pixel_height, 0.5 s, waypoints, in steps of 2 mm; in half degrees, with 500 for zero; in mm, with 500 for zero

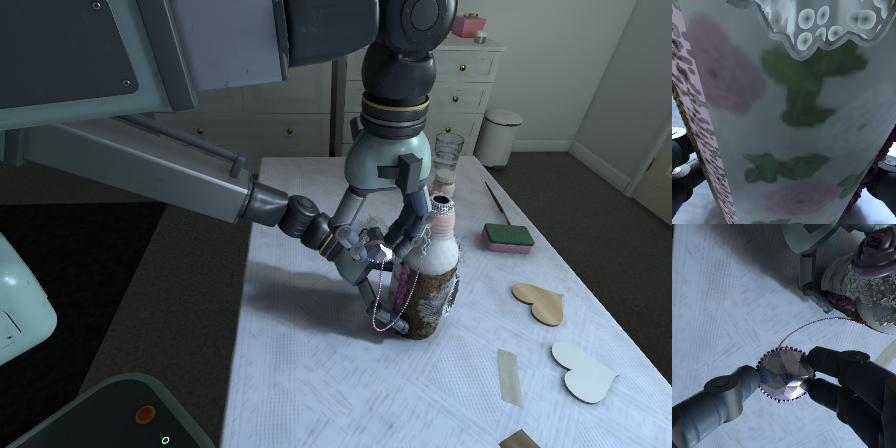R 61 280 331, 2 100 1, 92 -3 39, 30, tips 0 -24 145, 12 23 146, -12 23 146. L 147 482 423, 81 40 -43, -46 0 -89, 88, tips 0 54 146, 12 -50 146, -12 -51 147. Camera 1274, 2 60 80, 100 -4 0

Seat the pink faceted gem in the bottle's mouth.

R431187525500510500485t500502500i500498500m500497499 L409301396500500500485t500491501i500510500m500511500
